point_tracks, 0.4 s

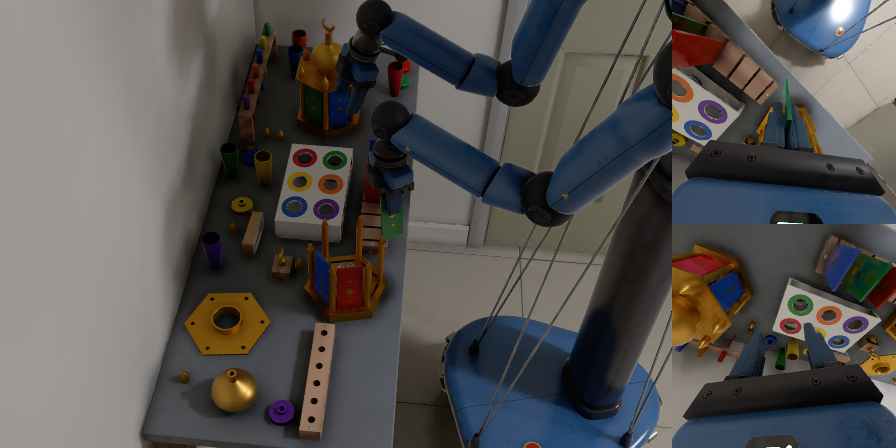R 25 -277 1882, -23 62 75, 37 77 -52, 54. L 113 -37 1728, 6 69 73, 46 62 -63, 8. Base. Camera 1404, 0 -68 -73
0: (360.4, 56.1, 1.792)
1: (340.2, 86.1, 1.902)
2: (352.7, 109.5, 1.863)
10: (389.9, 161.2, 1.641)
11: (394.2, 209.1, 1.719)
12: (387.3, 200.7, 1.736)
base: (0.000, 0.000, 0.000)

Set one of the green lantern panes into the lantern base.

0: (360.4, 56.1, 1.792)
1: (340.2, 86.2, 1.901)
2: (352.7, 109.5, 1.863)
10: (395.7, 178.2, 1.599)
11: (401.5, 224.4, 1.680)
12: (394.0, 219.7, 1.691)
